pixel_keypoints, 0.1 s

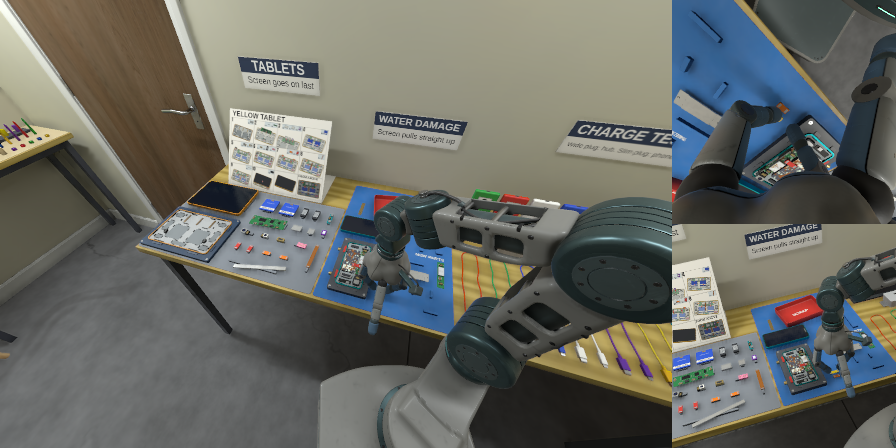R 121 170 661, 0 70 72, -96 -21 20, 15, tips 0 -17 157, 124 0 138, 0 17 157, -124 0 138. Base. Camera 633, 0 -70 -72

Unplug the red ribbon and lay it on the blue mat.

R541529507542574506529569506t500499501i500500499m500500501r500500500 B500500500
